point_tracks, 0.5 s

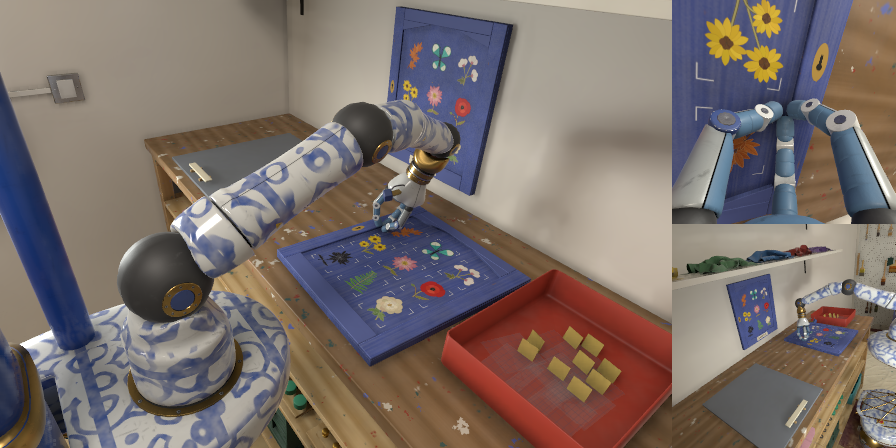R 119 0 1063, -42 71 57, -24 -69 68, 5, tips 0 -10 146, 10 6 147, -7 6 145. Base. Camera 593, 3 -85 -53
0: (409.2, 186.0, 0.995)
1: (385.4, 226.8, 1.054)
2: (382.2, 219.7, 1.071)
3: (0.000, -0.010, 0.146)
4: (0.010, 0.006, 0.147)
5: (-0.007, 0.006, 0.145)
base: (0.000, 0.000, 0.000)

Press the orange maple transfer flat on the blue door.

0: (411.2, 186.6, 0.992)
1: (387.6, 228.0, 1.050)
2: (383.8, 219.9, 1.070)
3: (0.000, -0.013, 0.148)
5: (-0.012, 0.006, 0.147)
